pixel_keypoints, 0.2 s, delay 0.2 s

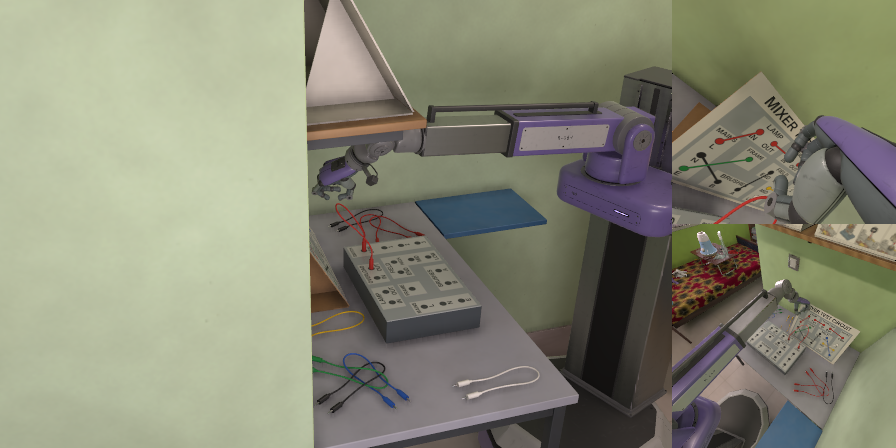R -5 -62 1929, 4 63 78, -100 1 4, 5, tips 18 31 104, 18 65 105, 6 37 87, -8 31 78, -18 32 70. Base. Camera 1928, 0 -88 -47

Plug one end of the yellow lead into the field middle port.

R495415499500463499493463499t500500500i500499500m500500500r500499499l500501500 B556574501
